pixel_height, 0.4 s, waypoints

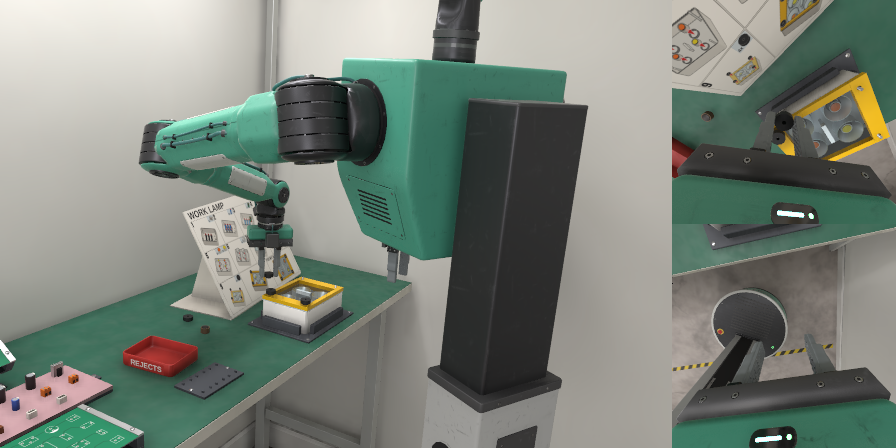R 174 455 1362, 0 100 0, 49 0 87, 56. L -143 512 1485, 0 100 0, 96 0 27, 25. Base. Camera 635, 1 24 97, 100 -6 0

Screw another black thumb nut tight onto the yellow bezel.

R397272180 L299260133501473500475 B500500500
